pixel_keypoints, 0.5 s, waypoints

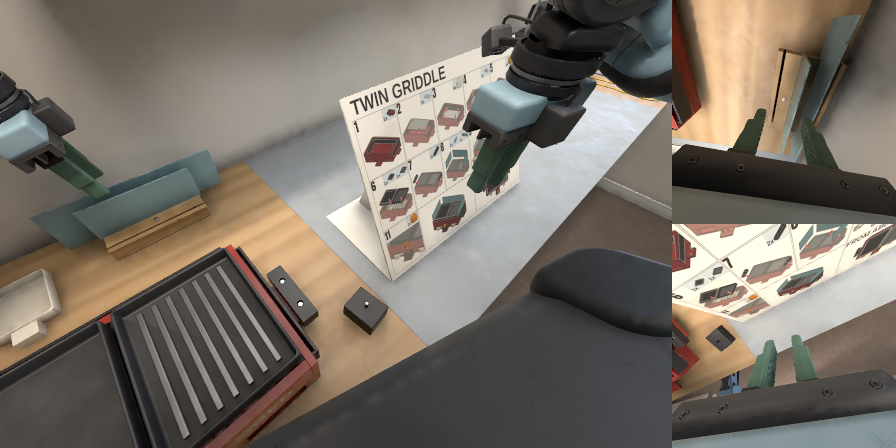R 198 -60 356, 0 64 77, 91 -33 27, 21. L -376 -67 421, 15 54 83, -61 -61 50, 45. Base. Head -25 50. Camera 428, 0 -64 -77

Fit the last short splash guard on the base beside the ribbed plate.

R701290500 L217344633288420591294438625 B500500500 E501500
